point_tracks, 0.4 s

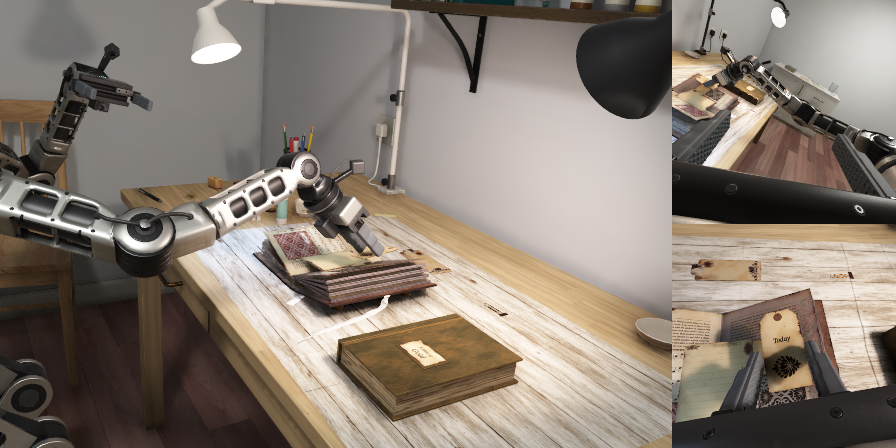R 60 43 1162, 60 65 46, 56 8 -83, 45. L -440 -255 1267, 64 36 -67, -70 -6 -71, 110. Camera 516, 7 -94 -33
0: (328.4, 203.4, 1.106)
1: (356.8, 244.3, 1.189)
2: (377.9, 248.1, 1.135)
10: (96.8, 85.8, 1.348)
11: (88.1, 91.6, 1.221)
12: (148.7, 104.5, 1.313)

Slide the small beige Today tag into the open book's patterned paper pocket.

0: (337.7, 203.0, 1.124)
1: (366.7, 243.1, 1.205)
2: (387.3, 245.7, 1.152)
10: (96.8, 85.8, 1.348)
11: (88.1, 91.5, 1.221)
12: (148.7, 104.5, 1.313)
